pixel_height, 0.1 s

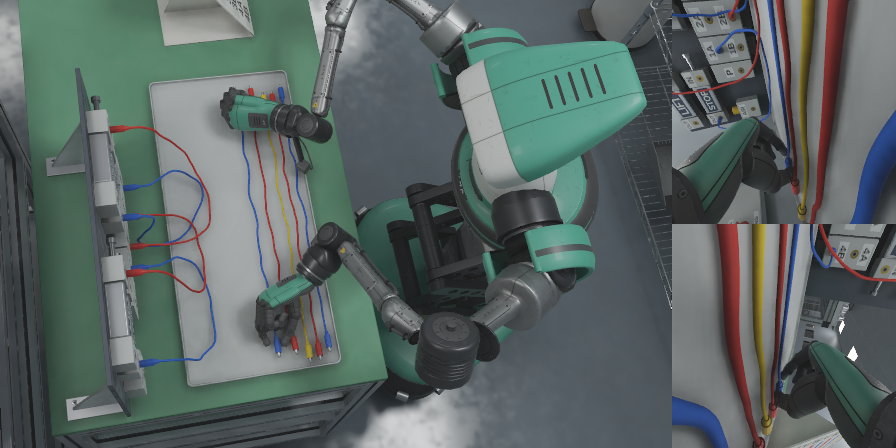R -1 1578 877, -29 53 80, -95 -4 -32, 8, tips 13 30 124, 15 63 125, 6 44 74, -10 40 66, -21 39 59. L 95 1578 372, 1 52 -85, 100 4 4, 8, tips 13 -30 124, 15 -63 125, 7 -43 74, -10 -40 66, -22 -39 60. Base. Camera 1592, 12 93 36, 99 -13 0

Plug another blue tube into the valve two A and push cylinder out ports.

R235100012500500500496t502504501i500495500m500500499r500500500l500500500 L274339012500500500495t502495500i500505500m500500500r500500499l501499500 B500500500
